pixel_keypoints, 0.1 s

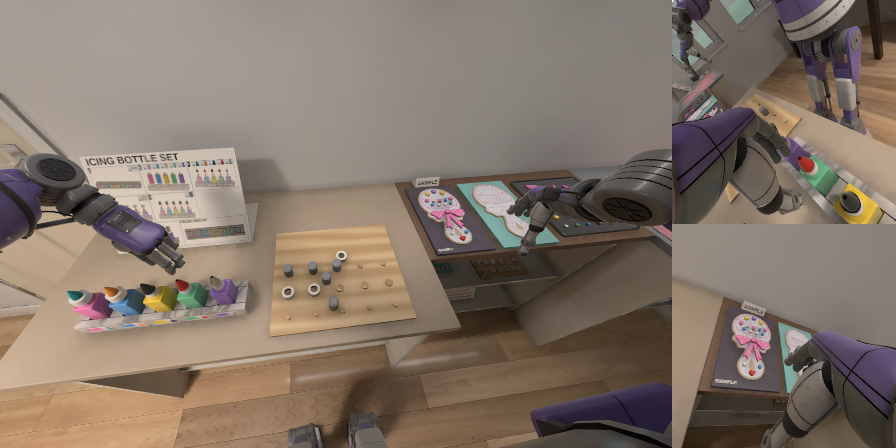R 394 10 482, 0 67 75, 34 -70 63, 96, tips 15 -12 123, 21 106 124, 4 106 125, -13 107 122. L -384 88 494, -1 66 75, -97 -20 16, 42, tips 15 -18 124, 24 -75 125, 6 -76 125, -10 -40 66. Base. Camera 1429, 0 -66 -75

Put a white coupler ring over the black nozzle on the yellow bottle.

R722438498686537498676478498t500500500 L329498544348547531369552540t500500500i500500500m500500500r500500501
